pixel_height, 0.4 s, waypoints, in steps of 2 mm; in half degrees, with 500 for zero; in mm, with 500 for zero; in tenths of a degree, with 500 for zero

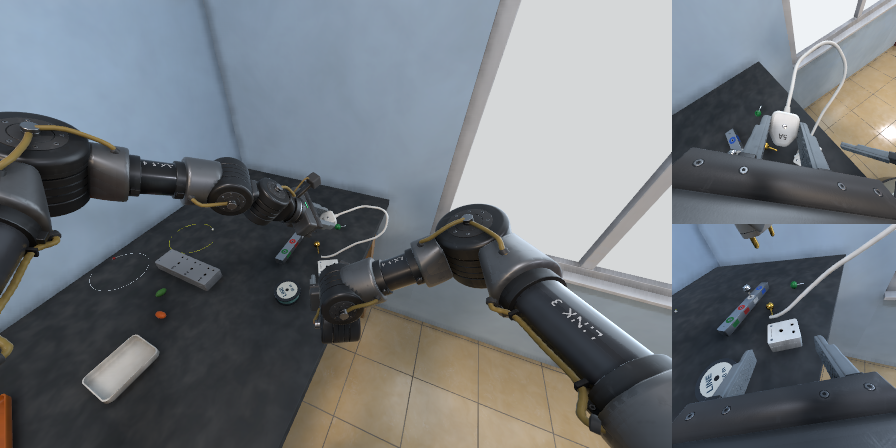R -14 570 458, -10 46 88, 99 0 11, 82. L -26 441 554, 56 63 54, 39 37 -84, 37. Base. Camera 1430, 0 64 77, 100 0 0

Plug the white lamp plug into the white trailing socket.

R330277430 L325217494500500500463 B500500500
